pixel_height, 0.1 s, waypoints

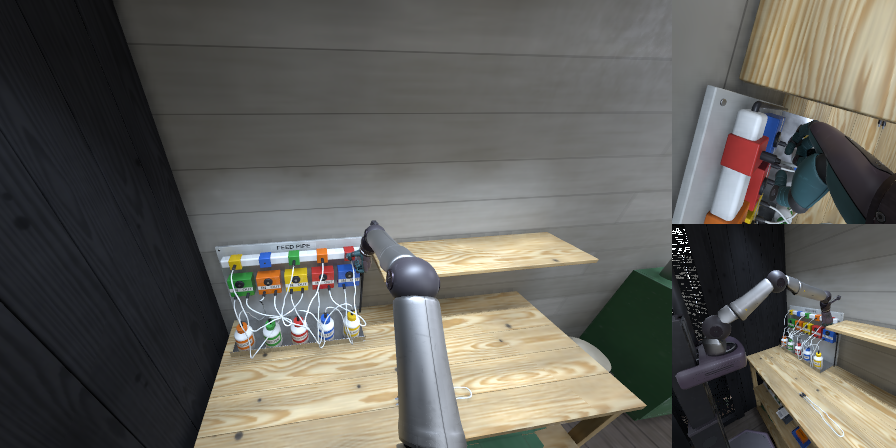R 63 610 782, -73 56 38, 63 77 8, 14, tips 17 26 106, 17 67 108, 6 44 74, -10 40 66, -22 40 58. Base. Camera 1011, 0 47 88, 100 0 0

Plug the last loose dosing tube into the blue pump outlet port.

R356263417500500500499t500501500i500500499m500500500r500501499l500500501 B500500500
